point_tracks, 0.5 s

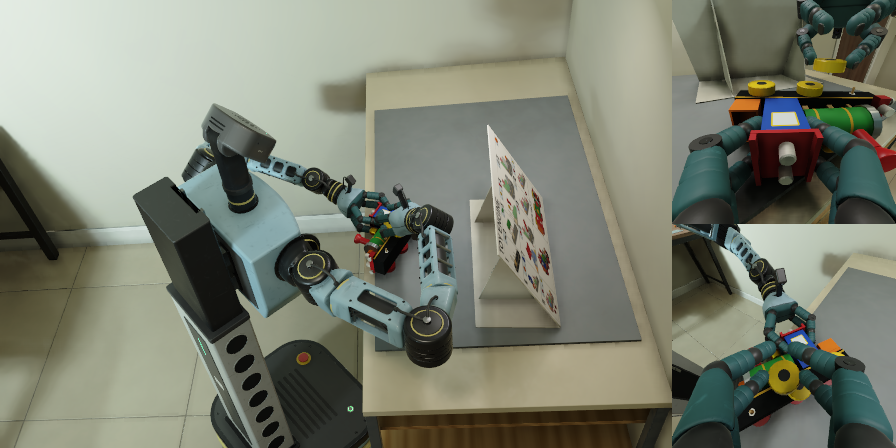R 134 -18 1785, -37 -7 93, 84 -46 29, 11, tips 19 -16 129, 19 12 127, -19 24 131, -19 -24 131. L 125 -12 1908, 81 48 -33, -58 62 -52, 38, tips 19 27 131, 19 -27 130, -19 -27 131, -19 27 131. Base. Camera 2213, -13 -68 -72
0: (411.2, 218.9, 1.674)
1: (383.7, 218.6, 1.780)
2: (393.8, 212.9, 1.790)
3: (0.019, -0.016, 0.129)
4: (0.019, 0.012, 0.127)
5: (-0.019, 0.024, 0.131)
6: (-0.019, -0.024, 0.131)
10: (345.1, 197.2, 1.947)
11: (375.9, 225.2, 1.893)
12: (387.9, 211.7, 1.923)
13: (0.019, 0.027, 0.131)
14: (0.019, -0.027, 0.130)
15: (-0.019, -0.027, 0.131)
16: (-0.019, 0.027, 0.131)
base: (0.000, 0.000, 0.000)

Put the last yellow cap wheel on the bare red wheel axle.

0: (409.4, 230.0, 1.675)
1: (377.4, 233.1, 1.774)
2: (386.1, 226.2, 1.786)
4: (0.019, 0.011, 0.127)
5: (-0.019, 0.012, 0.128)
6: (-0.019, -0.012, 0.128)
10: (345.2, 197.2, 1.947)
11: (377.5, 223.4, 1.896)
12: (386.4, 213.4, 1.919)
13: (0.019, 0.017, 0.128)
14: (0.019, -0.009, 0.125)
15: (-0.019, -0.008, 0.125)
16: (-0.019, 0.009, 0.126)
